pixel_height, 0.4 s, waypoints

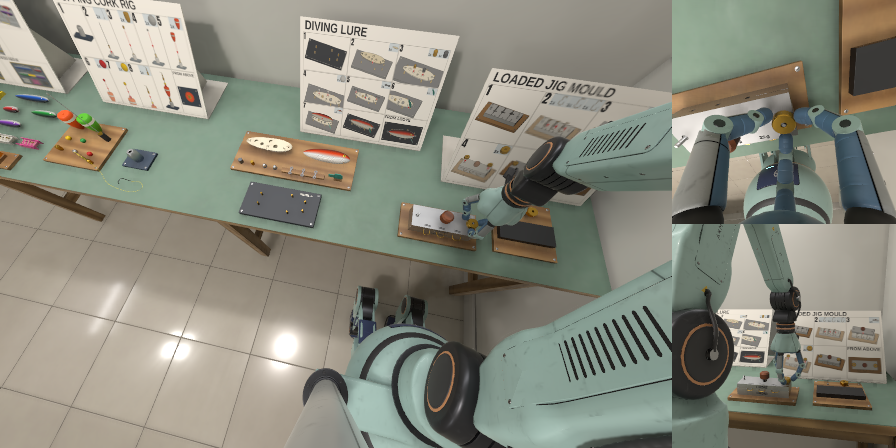R 367 557 218, 0 100 -1, 57 0 -82, 29, tips 0 -23 146, 20 10 145, -18 13 146. Base. Camera 624, 0 93 36, 100 0 0

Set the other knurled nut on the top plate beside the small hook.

R475221078500498500503t500500500i501501500m497501500 B500500500
